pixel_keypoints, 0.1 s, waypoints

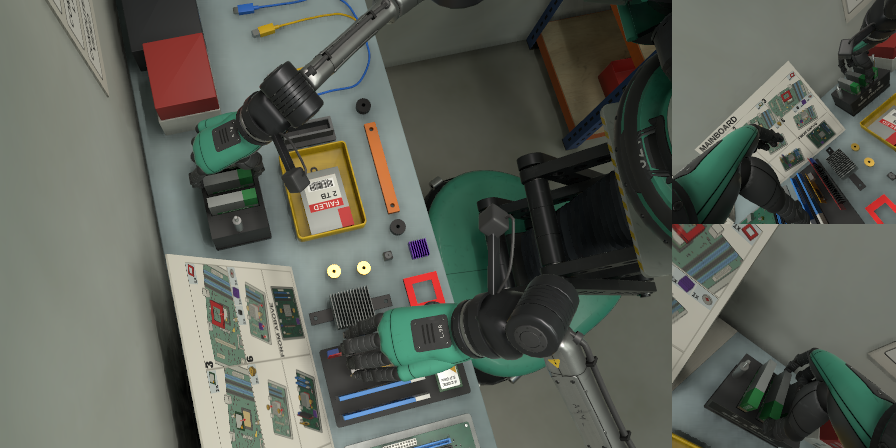R -162 -71 958, -6 25 97, -97 23 -11, 48, tips 16 5 124, 15 90 126, 7 45 63, -10 43 56, -22 41 51. L 76 132 777, -6 26 97, 99 -12 9, 96, tips 15 12 123, 21 -106 124, 4 -106 125, -12 -107 122, -28 -104 102. Base. Camera 1026, 6 -26 -96

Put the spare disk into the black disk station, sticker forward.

R382381493414417494367433494t500497500i500504500m500500501r500500500l501499501 L578645500 B500500500
